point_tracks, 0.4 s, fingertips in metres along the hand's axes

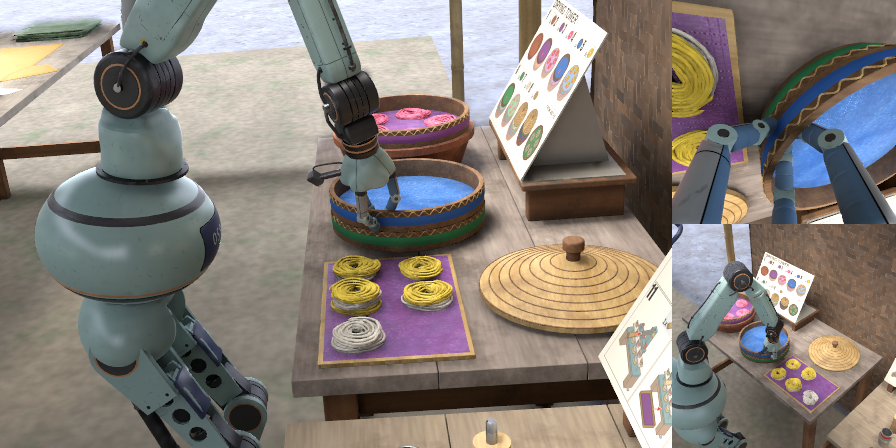R 75 -10 1635, 21 77 60, 40 -63 67, 2, tips 0 -15 146, 5 3 145, -5 3 146. Base. Camera 690, -8 -92 -38
0: (364.4, 162.7, 1.563)
1: (374.7, 221.2, 1.627)
2: (379.2, 213.4, 1.642)
3 thumb: (0.000, -0.015, 0.146)
4 index: (0.005, 0.003, 0.145)
5 middle: (-0.005, 0.003, 0.146)
base: (0.000, 0.000, 0.000)

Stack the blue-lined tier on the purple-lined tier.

0: (361.2, 142.5, 1.541)
1: (369.0, 208.2, 1.597)
2: (381.5, 185.7, 1.637)
3 thumb: (0.000, 0.017, 0.124)
4 index: (-0.031, -0.017, 0.106)
5 middle: (0.031, -0.018, 0.105)
